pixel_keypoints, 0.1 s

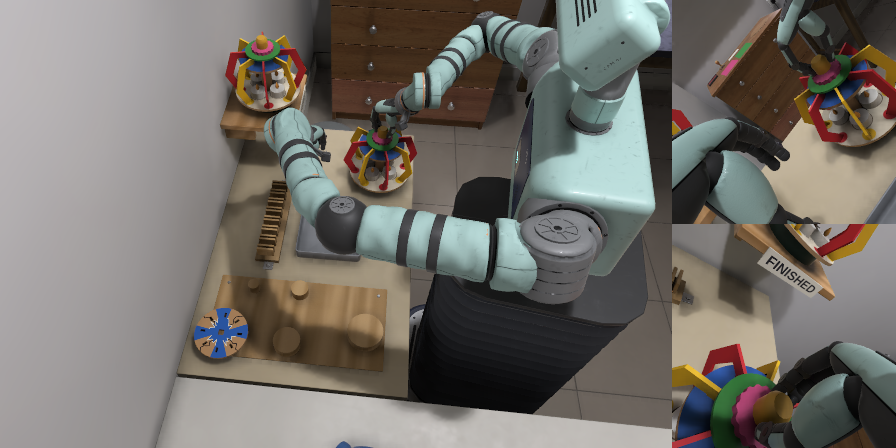R 120 -234 1285, 1 58 81, -71 -57 41, 21, tips 12 22 104, 18 57 105, 4 54 105. L -47 -156 1184, 4 56 83, -30 80 -53, 61, tips 13 -3 105, 18 -76 105, 3 -76 105. Base. Camera 1082, 0 -58 -81

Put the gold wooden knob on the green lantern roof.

R549304500554366500538354500t500499500i500501500m500501500 L475343500473420498484379501t500500500i500500500m500500500 B500500500
